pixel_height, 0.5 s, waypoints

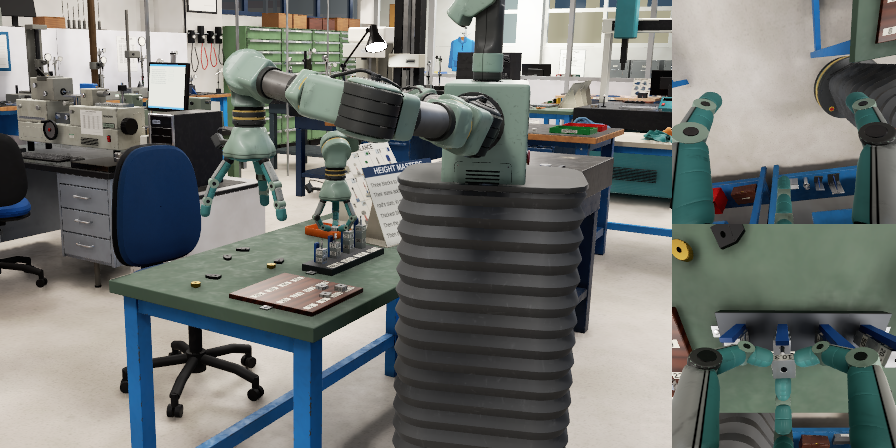R 2 495 2158, 0 100 1, 89 -1 46, 26, tips 0 -22 132, 18 10 132, -18 9 132. L -154 278 1396, 0 100 0, 22 0 97, 142, tips 0 82 147, 71 -41 147, -71 -41 147. Base. Camera 582, 0 22 98, 100 -1 0

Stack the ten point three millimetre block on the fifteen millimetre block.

R334233078499505500485t500502499i497497499m502498500 L250206304500500500500 B500500500
